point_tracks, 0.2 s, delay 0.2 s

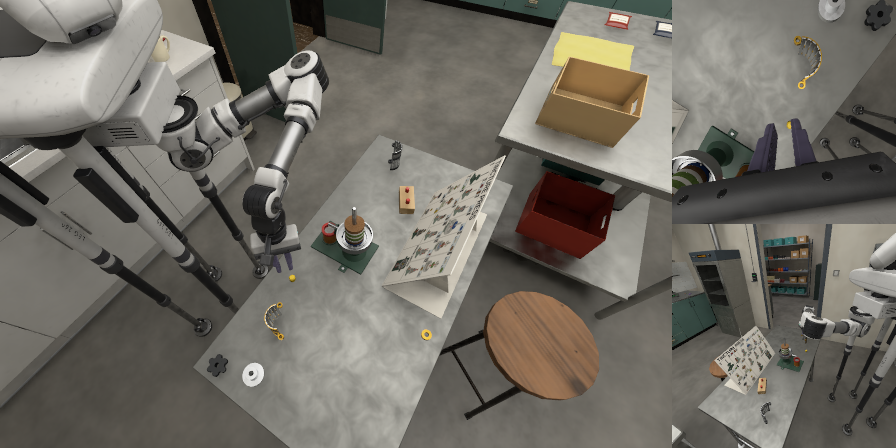R -136 110 829, 9 70 71, -97 22 -10, 19. Base. Camera 928, -5 -54 -84
0: (272.6, 234.1, 0.744)
1: (290.6, 263.2, 0.831)
2: (275.8, 266.8, 0.827)
base: (0.000, 0.000, 0.000)

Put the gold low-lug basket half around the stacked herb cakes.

0: (253.8, 279.4, 0.718)
1: (273.6, 298.9, 0.815)
2: (258.4, 301.4, 0.813)
